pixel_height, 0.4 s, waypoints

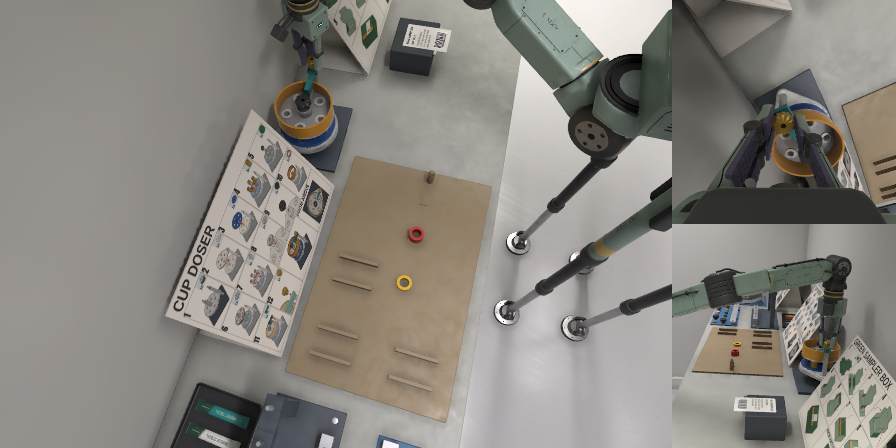R -108 769 727, 0 100 -1, 72 0 -69, 25. Base. Camera 961, -6 92 38, 100 7 0

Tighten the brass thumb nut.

R311058192500548499491 B500500500
